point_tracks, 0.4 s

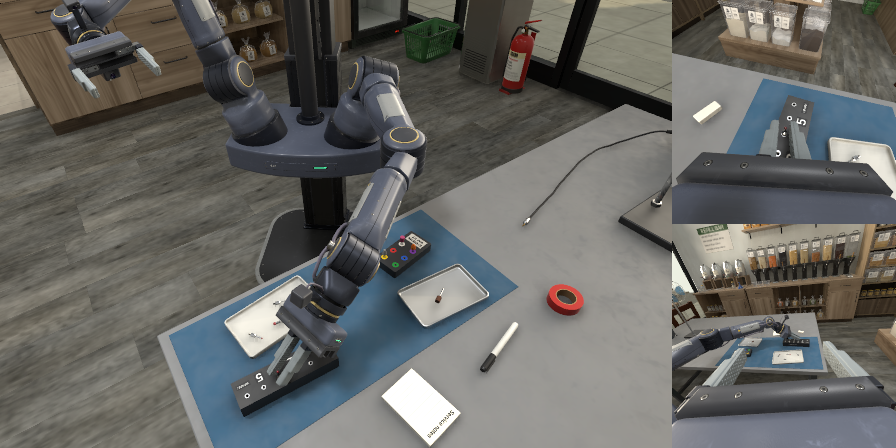R -397 -273 800, 66 63 -40, -74 50 -45, 110. L -93 246 702, -54 84 4, -69 -47 56, 15. Camera 701, -4 -73 -68
0: (96.2, 48.3, 0.848)
1: (156.3, 66.5, 0.829)
2: (89.5, 90.2, 0.771)
10: (318.2, 311.6, 0.698)
11: (272.5, 365.1, 0.712)
12: (285.4, 379.0, 0.693)

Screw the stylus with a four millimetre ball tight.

0: (96.2, 48.3, 0.848)
1: (156.3, 66.5, 0.829)
2: (89.5, 90.0, 0.771)
10: (301.8, 301.6, 0.716)
11: (269.3, 366.9, 0.711)
12: (287.1, 375.1, 0.699)
